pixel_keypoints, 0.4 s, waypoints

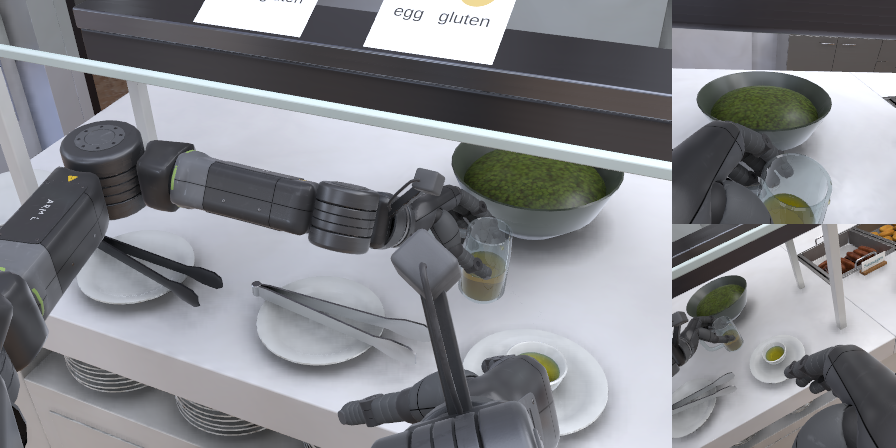R 66 118 549, -41 16 90, 89 -13 43, 96, tips 15 -12 123, 21 106 124, 4 106 125, -13 107 122, -28 104 102. L 187 32 983, 72 60 33, -27 70 -67, 49, tips 17 -12 124, 21 -76 125, 3 -75 126, -12 -69 121, -27 -76 109. Camera 721, -5 -81 -58

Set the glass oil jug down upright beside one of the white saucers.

R702761501520780501658724500 L577481540640586537646542528t500469493i500517496m500510497r500503499l500499500
